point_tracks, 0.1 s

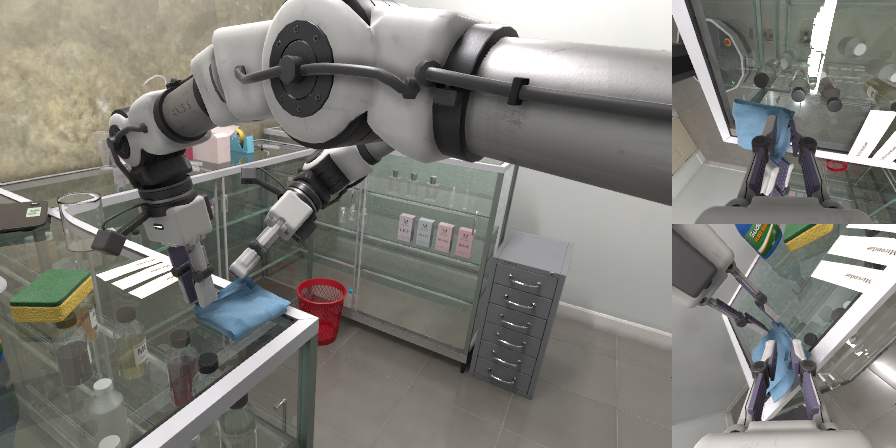R -142 65 637, -59 71 -38, -29 25 92, 18. L -189 93 580, 15 91 38, -84 -8 53, 18. Camera 1346, 5 -93 -36
0: (290.9, 210.7, 0.682)
1: (242.1, 264.3, 0.619)
2: (239.9, 268.3, 0.654)
10: (172.4, 210.0, 0.535)
11: (189.0, 288.3, 0.590)
12: (207.3, 293.0, 0.570)

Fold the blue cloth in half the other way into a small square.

0: (302.9, 196.5, 0.692)
1: (259.1, 248.4, 0.619)
2: (251.6, 253.3, 0.673)
10: (181.4, 191.5, 0.527)
11: (189.1, 271.9, 0.585)
12: (214.3, 279.3, 0.559)
